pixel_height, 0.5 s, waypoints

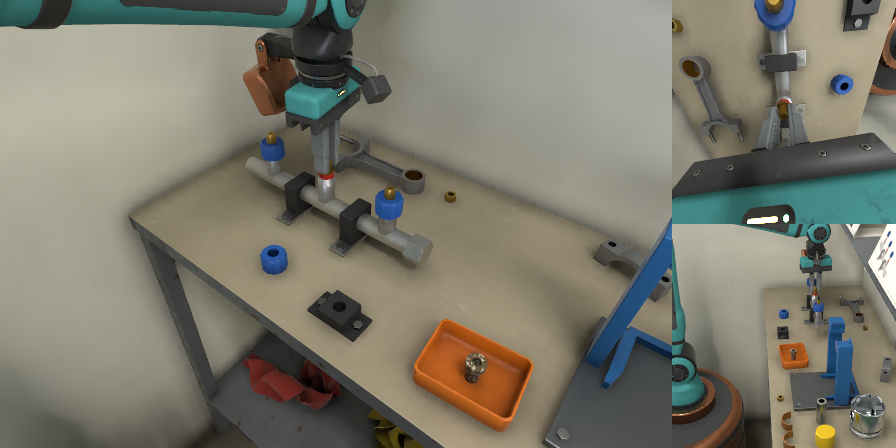R -16 360 544, 0 100 0, -51 0 -86, 13. Camera 478, 0 66 75, 100 1 0

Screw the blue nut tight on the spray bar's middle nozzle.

R325154126500500500545
